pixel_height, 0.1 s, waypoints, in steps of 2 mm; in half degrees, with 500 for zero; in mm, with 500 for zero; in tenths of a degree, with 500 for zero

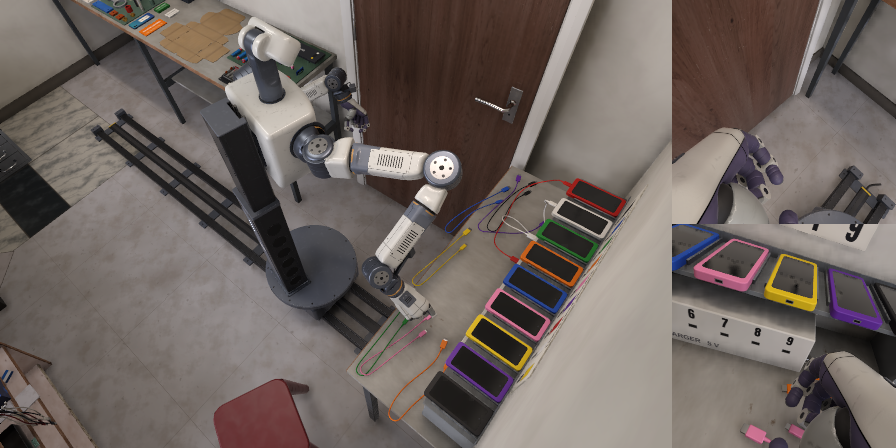R 135 1221 487, 28 93 23, 64 0 -77, 18, tips 17 23 107, 17 69 108, 6 43 74, -10 41 66, -21 39 60. L -49 1238 1228, -17 74 -65, -83 -46 -31, 14, tips 17 -26 106, 17 -67 108, 7 -43 74, -10 -40 66, -21 -39 60. Base. Camera 2104, -9 84 54, 99 10 0

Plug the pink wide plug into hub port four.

R421310415500500500495t500502499i500496499m500501499r500500499l500500499 L355132433500500500501t500501501i500500500m500500500r500500500l501500499 B500500500
